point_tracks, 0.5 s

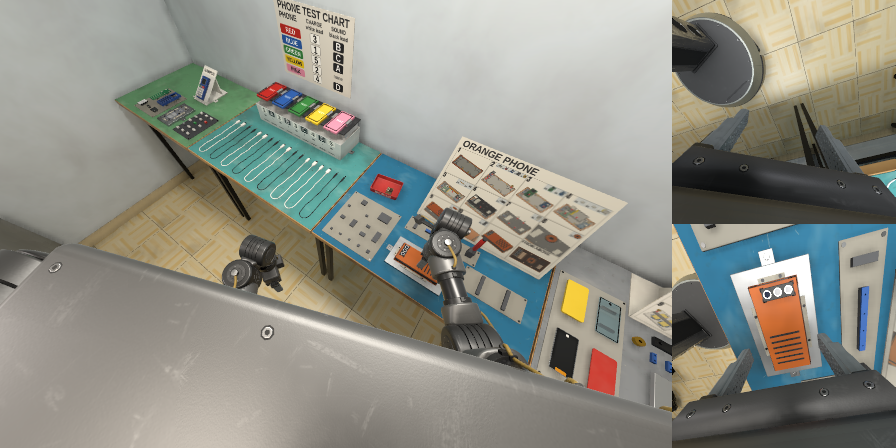R 317 106 801, 0 51 86, 59 -70 41, 90. L -211 178 799, 0 51 86, -38 -80 47, 94. Base. Camera 841, 0 -51 -86
0: (438.9, 237.9, 0.697)
1: (418.7, 265.5, 0.779)
2: (432.2, 241.8, 0.823)
10: (265.6, 261.5, 0.696)
11: (270.6, 259.9, 0.826)
12: (278.9, 289.4, 0.772)
base: (0.000, 0.000, 0.000)

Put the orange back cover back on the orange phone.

0: (439.8, 236.6, 0.692)
1: (419.3, 264.6, 0.772)
2: (432.8, 240.8, 0.818)
10: (265.6, 261.5, 0.696)
11: (270.6, 259.9, 0.827)
12: (278.9, 289.4, 0.773)
